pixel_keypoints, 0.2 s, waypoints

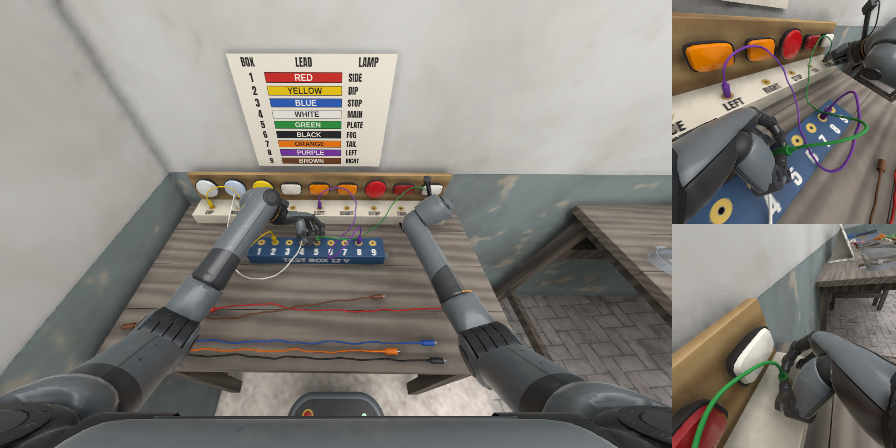R 339 -65 824, -16 -6 99, 99 1 16, 0, tips 17 35 107, 25 59 109, 6 45 63, -14 43 56. L -60 57 715, 50 85 15, -49 42 -77, 0, tips 16 -39 105, 25 -60 108, 6 -45 63, -14 -43 56. Base. Head 0 49. Camera 631, 0 -66 -75

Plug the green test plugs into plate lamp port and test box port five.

R611472508589474508592474506t505520489i499480485m500500500r500500500 L460479512477529504482523515t505480489i498519487m500500500r500500500 E501500
